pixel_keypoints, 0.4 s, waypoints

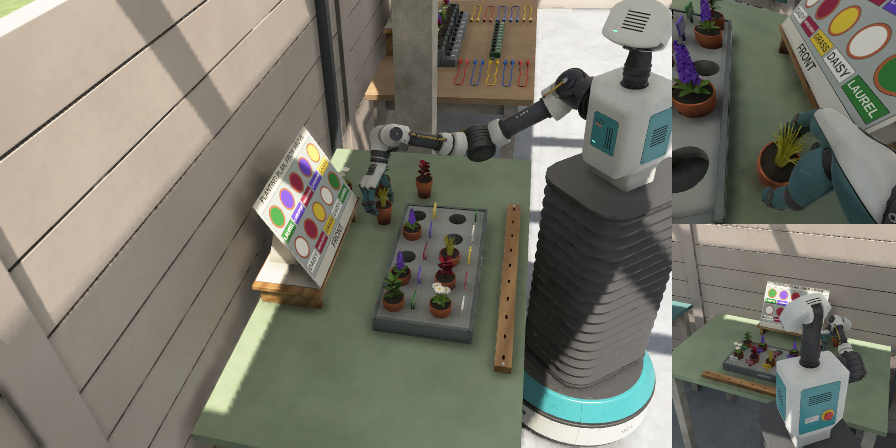R 150 -60 1929, 32 87 37, -71 48 -51, 66, tips 15 6 124, 23 87 125, 6 87 125, -10 41 66, -21 39 59. Base. Camera 1161, -9 -79 -61

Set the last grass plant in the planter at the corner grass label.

R534423501551466497539479504t500507500i500493499m500493499r500500500l501500499 B500500500
